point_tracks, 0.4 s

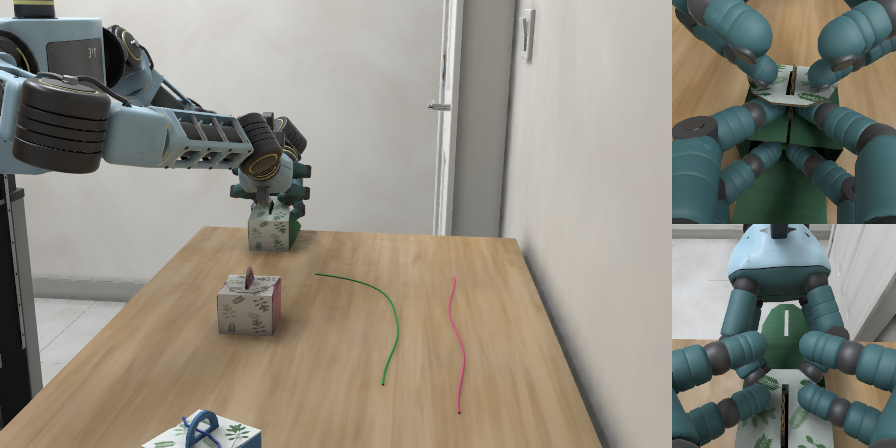R -104 -58 1290, 7 25 97, 100 3 -8, 16, tips 18 -16 109, 19 16 109, -19 16 109, -19 -16 109. L -101 -15 1296, -1 66 -75, -100 -1 0, 4, tips 18 14 132, 19 -6 130, -19 -9 130, -19 9 130. Base. Camera 1237, 1 -96 -27
0: (262.5, 165.8, 1.174)
1: (263.3, 188.2, 1.291)
2: (284.2, 188.7, 1.288)
3: (0.018, -0.016, 0.109)
4: (0.019, 0.016, 0.109)
5: (-0.019, 0.016, 0.109)
6: (-0.019, -0.016, 0.109)
10: (279.8, 170.8, 1.386)
11: (268.1, 213.9, 1.296)
12: (282.5, 214.1, 1.296)
13: (0.018, 0.014, 0.132)
14: (0.019, -0.006, 0.130)
15: (-0.019, -0.009, 0.130)
16: (-0.019, 0.009, 0.130)
base: (0.000, 0.000, 0.000)

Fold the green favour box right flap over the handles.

0: (262.9, 168.0, 1.177)
1: (263.5, 190.1, 1.295)
2: (284.4, 190.6, 1.292)
10: (283.3, 161.2, 1.430)
11: (269.8, 203.2, 1.342)
12: (290.3, 203.4, 1.342)
13: (0.019, 0.016, 0.131)
14: (0.019, -0.016, 0.130)
15: (-0.019, -0.016, 0.131)
16: (-0.019, 0.016, 0.131)
